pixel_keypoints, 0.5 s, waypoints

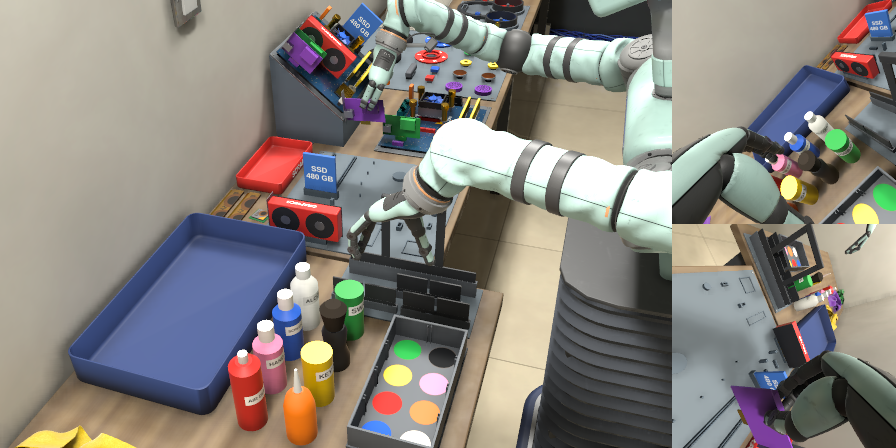R 70 -251 1487, -29 62 73, -32 66 -68, 7, tips 13 30 104, 18 50 105, 4 49 106. L 78 41 979, 9 82 57, 94 12 -33, 81, tips 13 10 103, 18 -89 104, 3 -90 105. Base. Camera 841, -4 -81 -58

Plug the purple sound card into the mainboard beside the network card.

R581242562565305556562312559t501514495i499490496m500494498 L552430501592549500521536500 B500500500
